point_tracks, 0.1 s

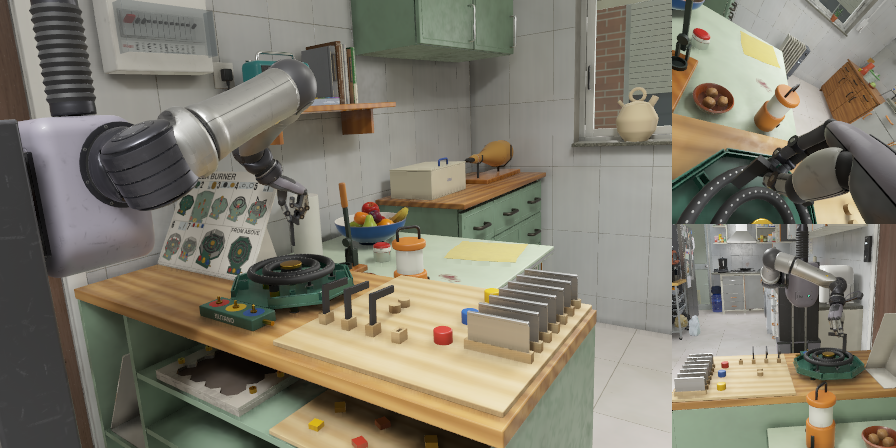R -102 -17 1219, 1 93 37, 95 -12 28, 1, tips 13 32 105, 20 45 106, 5 46 105, -8 35 47. Base. Camera 390, -8 -98 -20
0: (290.1, 166.9, 1.174)
1: (287.7, 216.5, 1.216)
2: (296.4, 215.5, 1.221)
3: (0.013, 0.032, 0.105)
4: (0.020, 0.045, 0.106)
5: (0.005, 0.046, 0.105)
6: (-0.008, 0.035, 0.047)
base: (0.000, 0.000, 0.000)

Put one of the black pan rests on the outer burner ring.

0: (283.0, 176.4, 1.203)
1: (282.7, 224.1, 1.248)
2: (290.9, 223.4, 1.250)
3: (0.015, 0.047, 0.099)
4: (0.018, 0.037, 0.103)
5: (0.005, 0.039, 0.102)
6: (-0.008, 0.035, 0.048)
